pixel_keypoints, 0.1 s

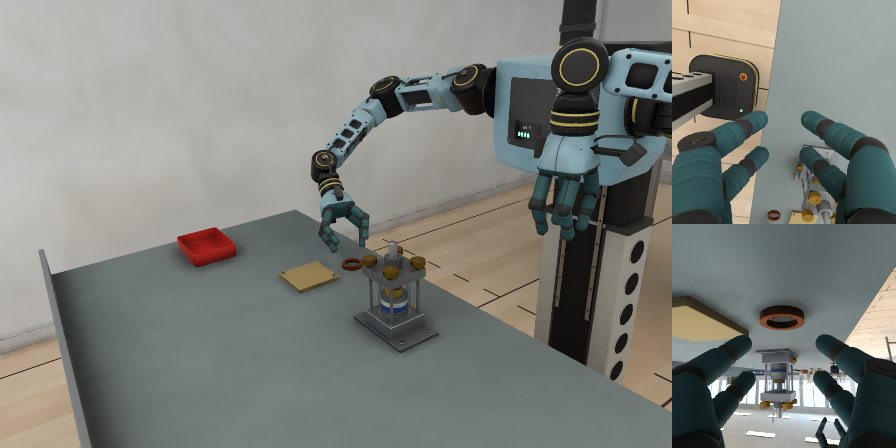R 30 39 1179, 28 83 -48, 95 -17 26, 53, tips 19 -35 131, 19 35 131, -19 35 131, -19 -35 131. L 330 -1 730, 6 93 37, -73 29 -61, 27, tips 19 22 131, 19 -21 131, -19 -22 131, -19 23 131. Base. Camera 530, -6 -93 -37

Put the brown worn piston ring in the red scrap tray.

R500471491497538490529529492t500500500i500501500m500500500r500500500 L733376500715505498732489502t500500500i500500500m500500500r500500500 B500500500
